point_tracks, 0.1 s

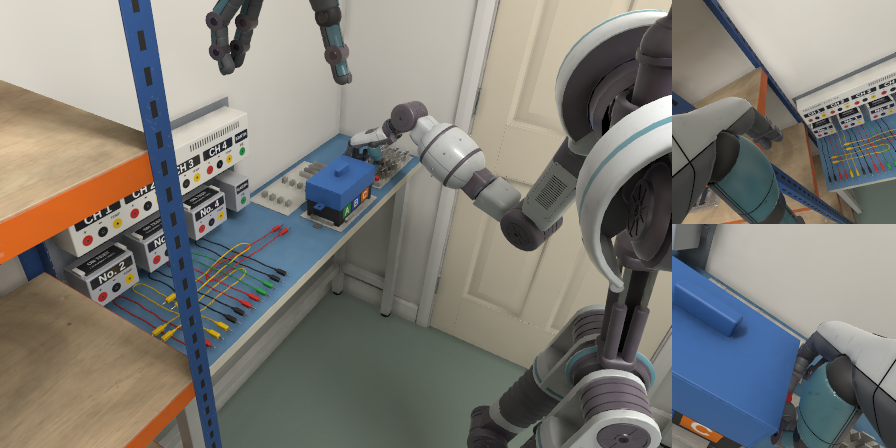R 76 -167 1588, -10 79 61, -85 -39 36, 4, tips 23 40 133, 28 72 136, 9 56 79. L -62 -198 616, -4 81 58, 96 19 -20, 119, tips 21 14 152, 30 -130 154, 6 -130 154. Base. Camera 1651, 4 -81 -58
0: (364.4, 136.4, 1.515)
1: (362.4, 171.6, 1.584)
2: (355.9, 168.9, 1.593)
3: (0.023, 0.040, 0.133)
4: (0.028, 0.072, 0.136)
5: (0.009, 0.056, 0.079)
10: (282.5, -48.1, 0.547)
11: (339.1, 69.3, 0.602)
12: (232.7, 55.0, 0.630)
13: (0.021, 0.014, 0.152)
14: (0.030, -0.130, 0.154)
15: (0.006, -0.130, 0.154)
base: (0.000, 0.000, 0.000)

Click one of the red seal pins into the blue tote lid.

0: (365.7, 133.4, 1.514)
1: (364.1, 168.5, 1.584)
2: (357.4, 165.8, 1.593)
3: (0.023, 0.039, 0.133)
4: (0.028, 0.073, 0.136)
10: (282.4, -47.8, 0.547)
11: (339.0, 69.5, 0.603)
12: (232.7, 55.2, 0.631)
13: (0.021, 0.013, 0.152)
